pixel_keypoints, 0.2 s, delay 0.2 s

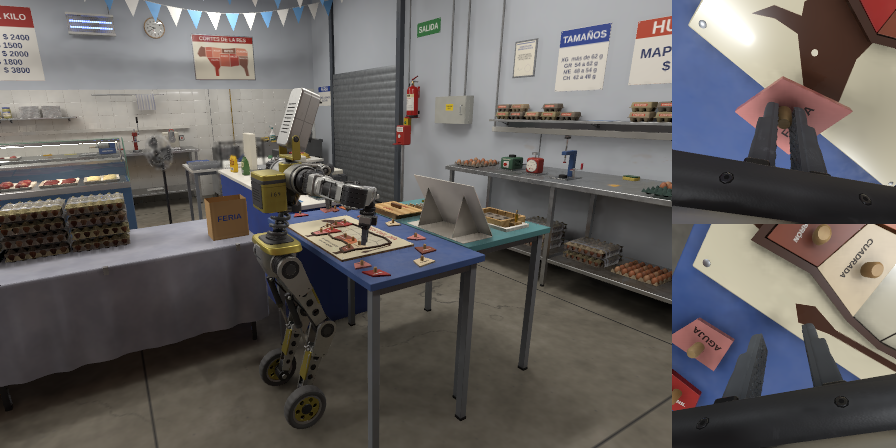R 121 72 1764, -7 95 30, 23 -28 93, 34. L -40 -99 2332, 3 96 28, -54 25 -80, 12. Base. Camera 629, -2 -96 -27

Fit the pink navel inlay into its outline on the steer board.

R534493442532539441534532443 L494446460494479463496478457
